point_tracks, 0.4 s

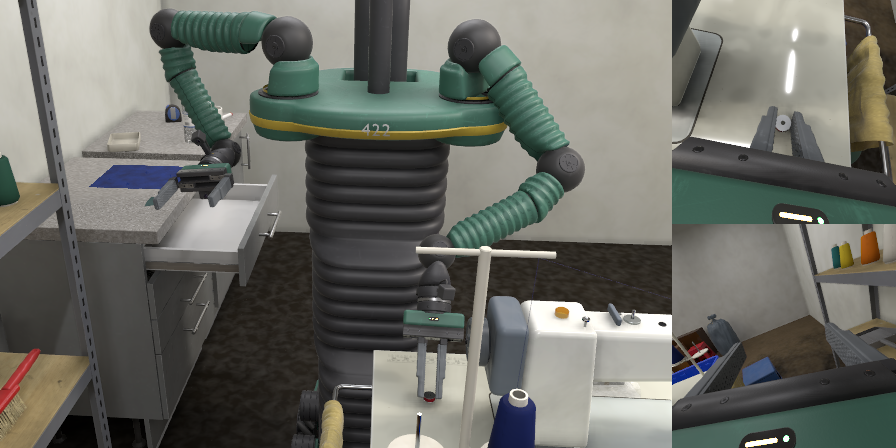R -311 -48 1373, -17 46 -87, -98 4 22, 110. L 171 306 1213, -9 96 -27, -99 -6 12, 21. Base. Camera 1557, 1 -91 -41
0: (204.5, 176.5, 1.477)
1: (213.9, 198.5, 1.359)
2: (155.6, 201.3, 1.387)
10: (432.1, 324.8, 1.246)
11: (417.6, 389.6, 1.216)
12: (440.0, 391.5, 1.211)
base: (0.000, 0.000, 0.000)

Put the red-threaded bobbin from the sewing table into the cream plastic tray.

0: (204.6, 176.5, 1.477)
1: (214.0, 198.5, 1.359)
2: (155.7, 201.2, 1.387)
10: (435.7, 291.0, 1.216)
11: (426.9, 357.0, 1.185)
12: (438.2, 357.9, 1.182)
